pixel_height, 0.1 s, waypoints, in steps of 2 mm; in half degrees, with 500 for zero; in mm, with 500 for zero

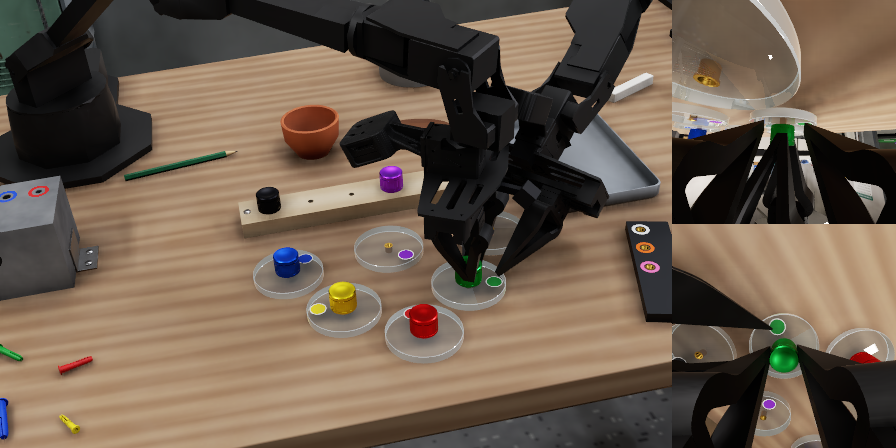R 80 508 644, 0 100 0, -38 0 -92, 24. L 98 515 663, -55 57 -61, 74 0 -67, 36. Camera 1258, -5 57 82, 100 9 0

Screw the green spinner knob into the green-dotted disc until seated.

R468261375500502500506 L485254371501499499500
